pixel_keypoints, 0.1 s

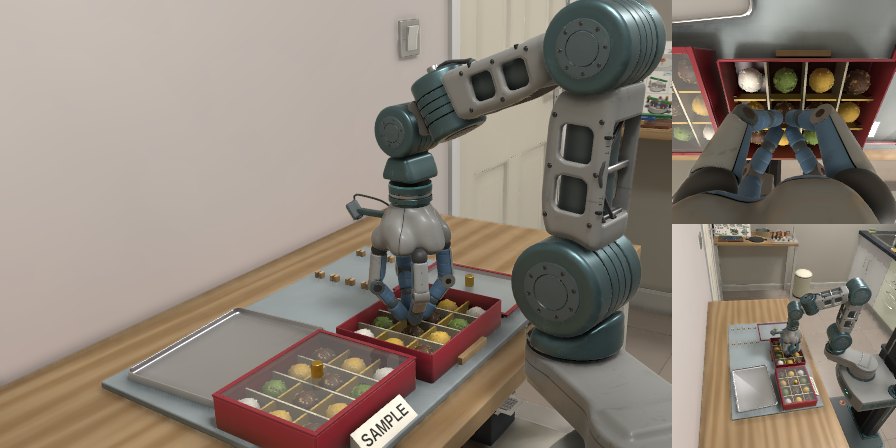R 109 121 1071, 5 95 31, 99 -9 12, 12, tips 0 -15 157, 15 0 157, 0 15 158, -15 0 157. Base. Camera 520, -5 -95 -30

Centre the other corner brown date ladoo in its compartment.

R578521472567644472592639473t500500500i500500500m500500499r499500500 B500500500
